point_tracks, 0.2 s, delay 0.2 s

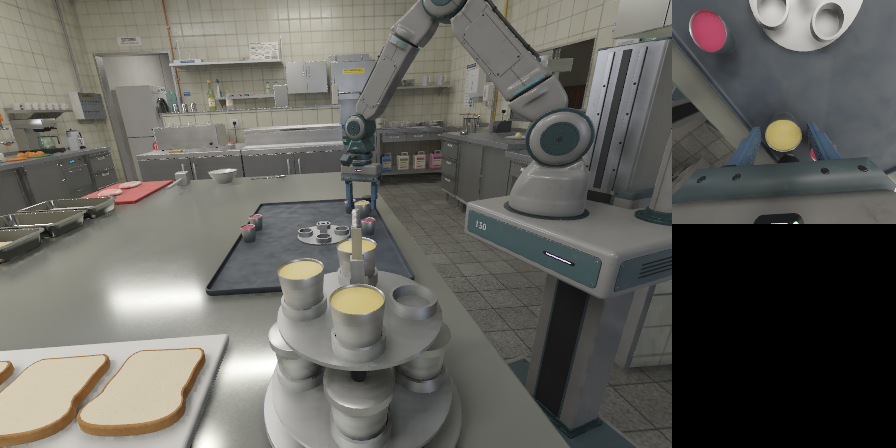R 78 -61 982, 5 94 33, -90 -10 43, 64. Camera 1170, -5 -94 -33
0: (360.0, 163.2, 0.942)
1: (374.0, 204.1, 0.964)
2: (348.1, 201.9, 1.000)

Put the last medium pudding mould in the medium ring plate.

0: (359.8, 163.2, 0.942)
1: (368.6, 203.6, 0.971)
2: (353.1, 202.4, 0.993)
